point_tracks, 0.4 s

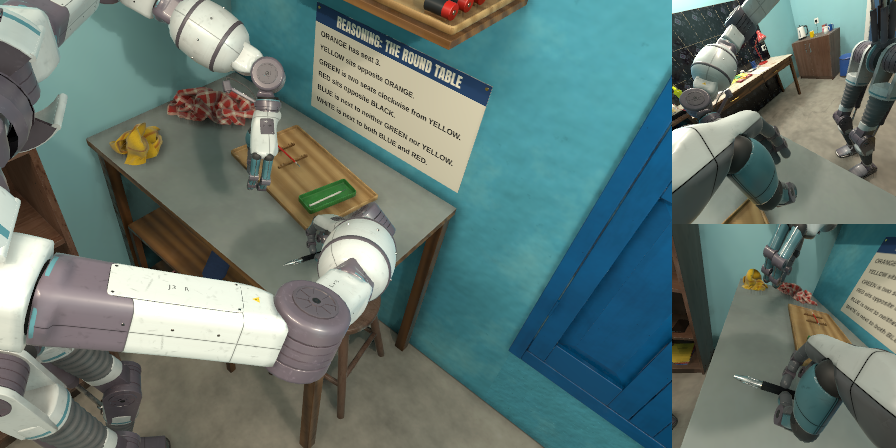R -50 82 1389, -31 71 63, -34 -70 62, 0, tips 25 43 134, 30 69 136, 8 56 79. L -210 -123 1381, -27 71 66, -28 -71 65, 41, tips 21 -27 153, 33 -88 154, 9 -89 154. Base. Camera 1110, 8 -69 -72
0: (329.7, 221.6, 1.314)
1: (316.7, 257.8, 1.383)
2: (314.2, 252.1, 1.396)
3: (0.025, 0.043, 0.134)
4: (0.030, 0.069, 0.136)
5: (0.008, 0.056, 0.079)
10: (260.9, 136.8, 1.303)
11: (250.5, 167.3, 1.401)
12: (254.8, 182.8, 1.362)
13: (0.021, -0.027, 0.153)
14: (0.033, -0.088, 0.154)
15: (0.009, -0.089, 0.154)
base: (0.000, 0.000, 0.000)

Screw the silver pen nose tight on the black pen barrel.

0: (327.1, 233.6, 1.345)
1: (315.8, 268.5, 1.415)
2: (313.1, 262.9, 1.427)
3: (0.026, 0.054, 0.129)
4: (0.030, 0.057, 0.129)
10: (261.1, 136.7, 1.303)
11: (250.7, 167.3, 1.401)
12: (255.0, 182.7, 1.362)
14: (0.033, -0.089, 0.154)
